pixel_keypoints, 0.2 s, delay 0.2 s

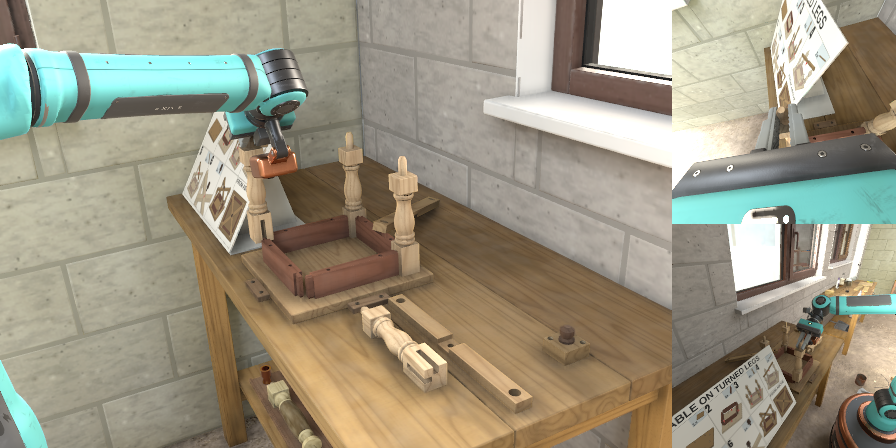R -160 -157 1205, -30 27 91, 90 -22 36, 14. Base. Camera 570, -7 -92 -39

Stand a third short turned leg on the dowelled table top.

R428351509408392508422388506 B500500500
